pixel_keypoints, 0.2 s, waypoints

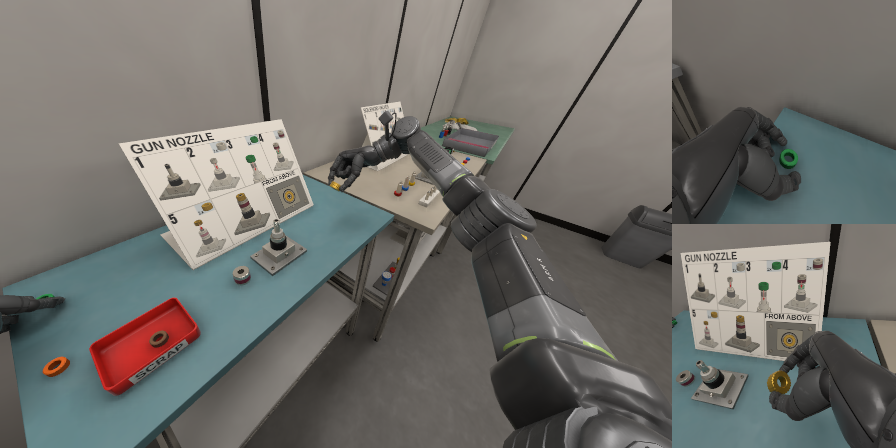R 2 -111 624, -51 86 3, -73 -45 51, 15, tips 14 25 124, 15 65 125, 7 45 62, -10 43 56, -22 42 51. L -578 149 436, -7 15 99, 100 5 7, 25, tips 15 -19 124, 15 -75 126, 6 -44 74, -10 -40 66, -22 -39 59. Base. Camera 437, 8 -80 -59

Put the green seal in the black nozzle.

R522384500502442507497437495t502514497i502486496m500499501r500500500l501499501 L119636496215613497193612498t500496500i500506500m500500500r500500499l500501500 B499500500
